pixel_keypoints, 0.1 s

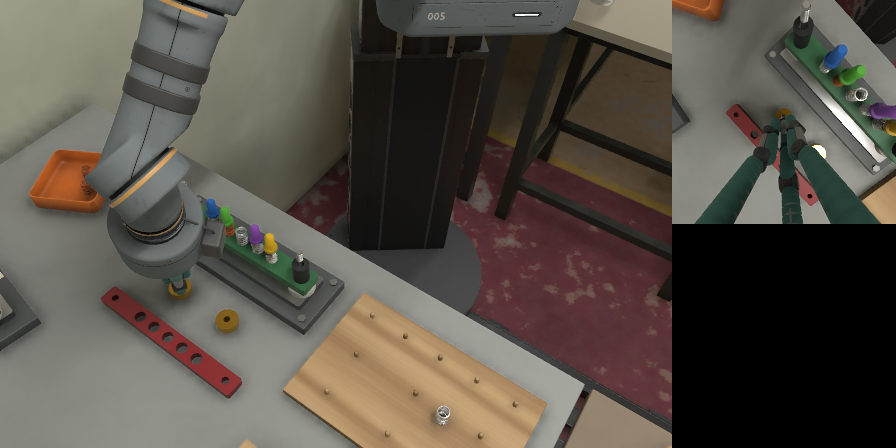R -215 73 828, -12 41 91, 60 -70 39, 11. Base. Camera 737, 0 -64 -77

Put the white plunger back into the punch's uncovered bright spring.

R330527495334589497348567494 B500500500
